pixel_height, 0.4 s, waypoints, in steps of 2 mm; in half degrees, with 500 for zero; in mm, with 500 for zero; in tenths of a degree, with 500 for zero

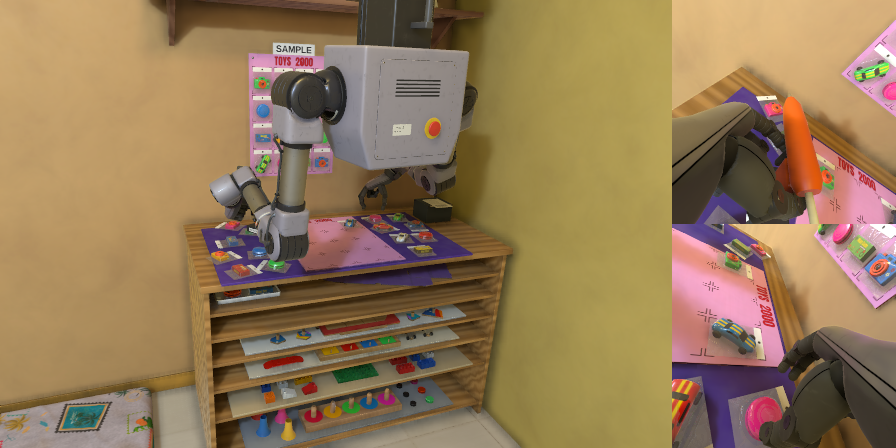R 171 554 1848, 0 100 0, -97 0 24, 59, tips 15 10 124, 24 84 125, 5 84 125, -11 40 66, -27 38 59. L -248 483 1529, 67 46 58, 74 -32 -59, 29, tips 15 -15 124, 23 -74 126, 5 -45 63, -12 -43 56, -28 -40 51. Base. Camera 1357, 1 32 95, 100 -4 0

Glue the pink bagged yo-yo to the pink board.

R375205402501501499501t500500500i500500500m500500500r500500500l500501499 L253208438500500500485t503488499i499512498m500500501r500500500l500500500 B500500500
